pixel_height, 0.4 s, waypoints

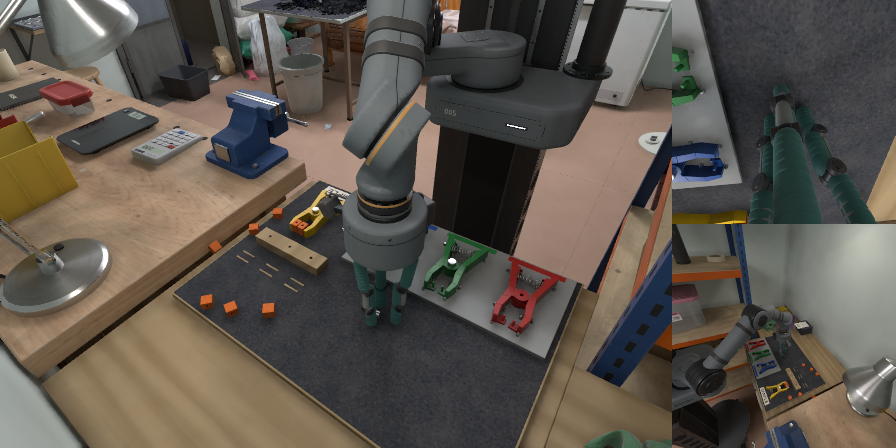R 37 495 375, 0 100 0, 6 0 -100, 26. Base. Camera 529, -4 65 76, 100 7 0

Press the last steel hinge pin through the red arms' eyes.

R382311030500500500500 B500500500
